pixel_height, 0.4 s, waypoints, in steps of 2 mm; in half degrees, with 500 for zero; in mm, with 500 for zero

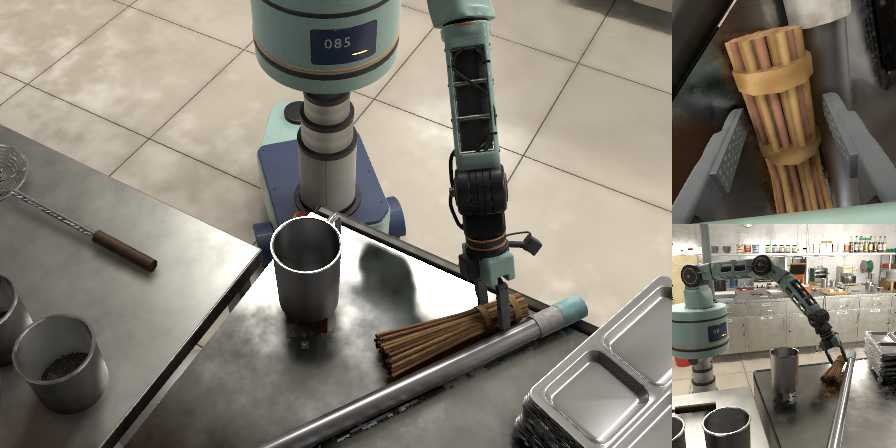R 266 1062 683, 17 88 -43, 33 -47 -82, 57. Camera 1889, 0 77 64, 100 0 0

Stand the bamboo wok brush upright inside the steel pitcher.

R494314413500500500490
